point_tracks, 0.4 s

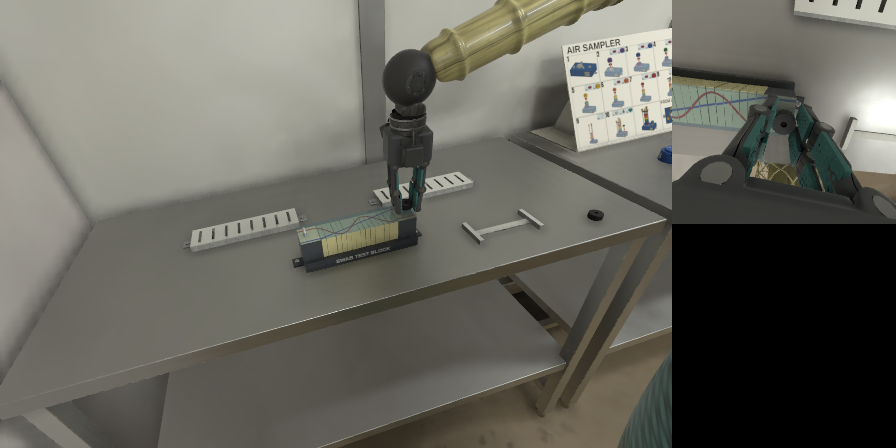R 141 -50 683, 9 82 57, 99 -13 2, 25. Base. Camera 457, -10 -82 -57
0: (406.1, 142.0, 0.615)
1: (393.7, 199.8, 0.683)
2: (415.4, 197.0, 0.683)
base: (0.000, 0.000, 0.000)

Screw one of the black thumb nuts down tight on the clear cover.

0: (406.8, 142.2, 0.615)
1: (401.4, 197.0, 0.689)
2: (409.8, 199.8, 0.677)
